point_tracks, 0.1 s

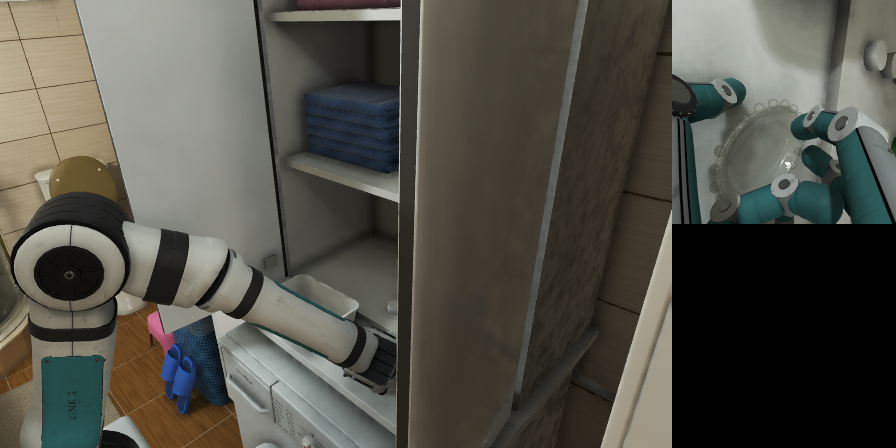R 104 274 896, 20 33 92, 96 -24 -13, 75, tips 0 -57 146, 22 -7 146, 13 19 147, -33 46 147, 20 7 93. Camera 660, -5 -90 -44
0: (381.4, 360.2, 0.785)
1: (364.5, 368.1, 0.902)
2: (412.1, 358.4, 0.889)
3: (0.000, -0.057, 0.146)
4: (0.022, -0.007, 0.146)
5: (0.013, 0.019, 0.147)
6: (-0.033, 0.046, 0.147)
7: (0.020, 0.007, 0.093)

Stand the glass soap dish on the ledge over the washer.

0: (380.6, 352.1, 0.764)
1: (363.5, 361.2, 0.881)
2: (412.1, 351.2, 0.869)
4: (0.021, -0.007, 0.146)
5: (0.013, 0.018, 0.147)
